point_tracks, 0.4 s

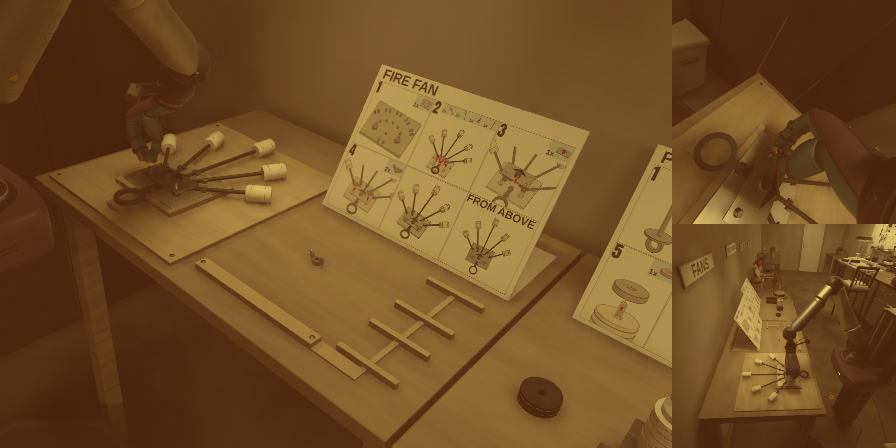R -374 -139 1194, -6 85 52, -83 -33 45, 8, tips 15 34 123, 23 58 125, 6 57 125, -10 43 56, -22 41 51. Base. Camera 612, 7 -85 -53
0: (141.2, 95.5, 1.132)
1: (152.3, 155.5, 1.188)
2: (142.5, 151.5, 1.201)
3: (0.015, 0.034, 0.123)
4: (0.023, 0.058, 0.125)
5: (0.006, 0.057, 0.125)
6: (-0.010, 0.043, 0.056)
7: (-0.022, 0.041, 0.051)
base: (0.000, 0.000, 0.000)

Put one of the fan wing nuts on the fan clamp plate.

0: (141.2, 99.1, 1.136)
1: (150.7, 158.1, 1.193)
2: (143.8, 155.3, 1.202)
3: (0.017, 0.049, 0.119)
4: (0.022, 0.051, 0.122)
5: (0.006, 0.050, 0.122)
6: (-0.010, 0.042, 0.056)
7: (-0.021, 0.041, 0.051)
